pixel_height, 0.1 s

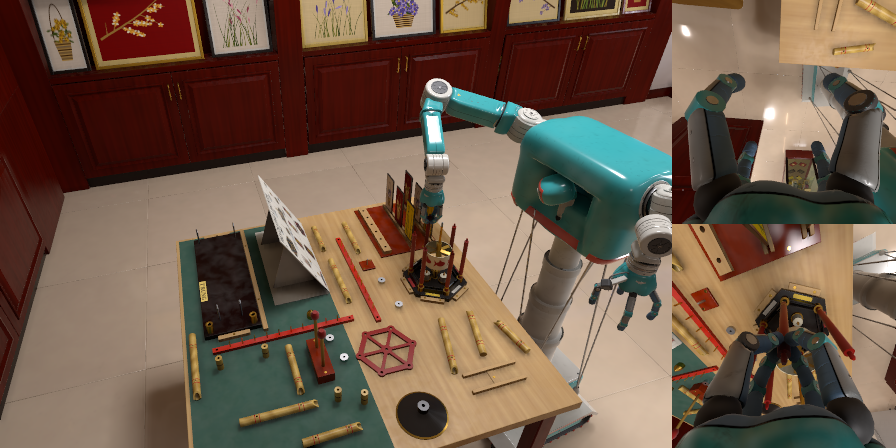R 305 977 1343, -1 100 0, 70 0 -72, 7, tips 0 -10 122, 10 0 122, 0 10 123, -11 0 122. L 651 835 789, 0 100 1, -91 0 41, 106, tips 0 60 123, 59 0 123, 0 -60 124, -60 0 123. Base. Camera 1178, -1 59 80, 100 2 0

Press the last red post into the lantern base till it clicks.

R428218201500500500493t500528477i465501468m500462463r535501469 L620307343500500500501t500500500i500500500r500500500 B500500500
